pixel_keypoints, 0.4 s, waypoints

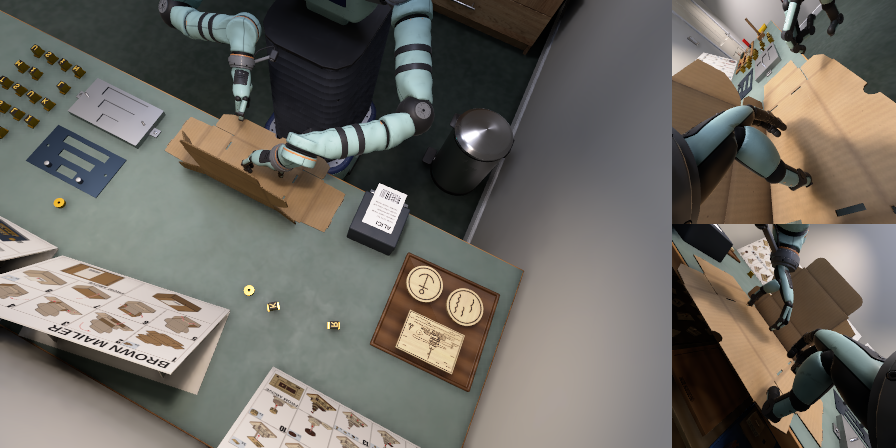R -242 -291 1127, -11 64 76, -6 76 -65, 31, tips 13 9 91, 13 69 91, 5 36 62. L -181 -137 1091, -9 34 94, 97 25 0, 66, tips 13 0 104, 18 -79 105, 4 -78 105. Base. Camera 1022, 8 -35 -93

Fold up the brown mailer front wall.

R428293533429348525423363516t500500500i500501501m500500500 L425405509446445507411432507t500500500i500500500m500500500 B500500500
